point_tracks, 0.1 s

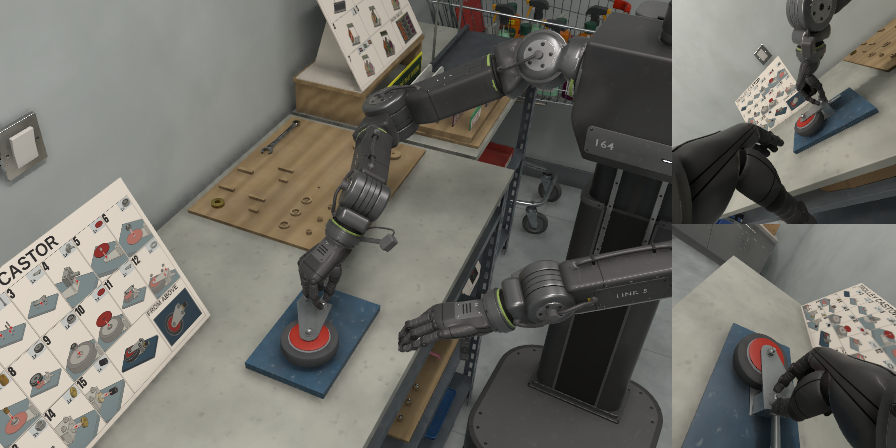R -23 134 1250, 0 79 61, -81 36 -46, 1, tips 9 30 105, 17 48 105, 6 38 58, -9 34 52, -18 34 46. L 152 188 1104, -29 74 61, 95 30 9, 81, tips 13 10 103, 18 -89 104, 3 -90 105, -11 -90 102, -24 -88 86. Base. Camera 938, 0 -79 -61
0: (320.8, 246.6, 1.176)
1: (326.4, 297.0, 1.254)
2: (316.8, 301.8, 1.245)
3: (0.009, 0.030, 0.105)
4: (0.017, 0.048, 0.105)
5: (0.006, 0.038, 0.058)
6: (-0.009, 0.034, 0.052)
7: (-0.018, 0.034, 0.046)
10: (464.3, 292.2, 1.031)
11: (463.6, 353.9, 1.108)
12: (402.7, 335.6, 1.099)
13: (0.013, 0.010, 0.103)
14: (0.018, -0.089, 0.104)
15: (0.003, -0.090, 0.105)
16: (-0.011, -0.090, 0.102)
17: (-0.024, -0.088, 0.086)
base: (0.000, 0.000, 0.000)

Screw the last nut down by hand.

0: (320.8, 246.8, 1.176)
1: (326.4, 297.3, 1.254)
2: (317.0, 301.9, 1.245)
3: (0.018, 0.045, 0.099)
4: (0.016, 0.035, 0.100)
5: (0.006, 0.038, 0.057)
10: (464.4, 292.3, 1.031)
11: (463.6, 354.0, 1.108)
12: (402.7, 335.8, 1.099)
